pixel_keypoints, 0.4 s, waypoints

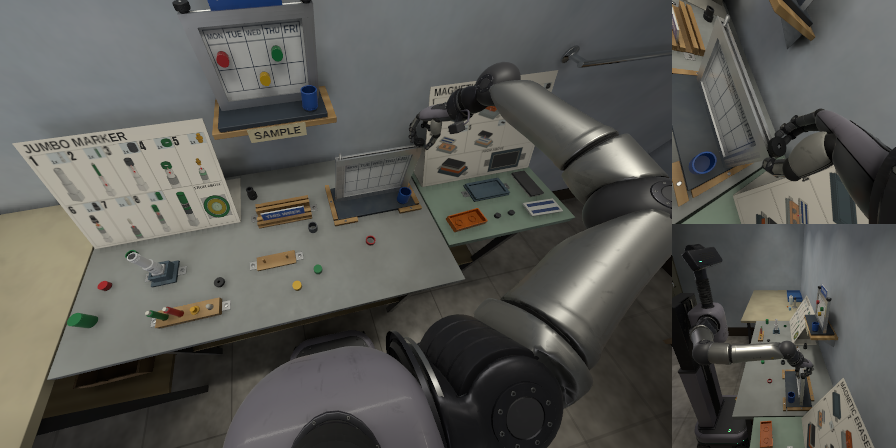R 229 -222 602, 1 53 85, -64 -64 41, 30, tips 13 18 105, 20 61 106, 6 61 105, -8 33 55. Base. Head -12 59. Camera 1410, 0 -52 -86

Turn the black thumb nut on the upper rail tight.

R600308499590376516575374486t500508500i500498500m500495500r500500501 B500500500
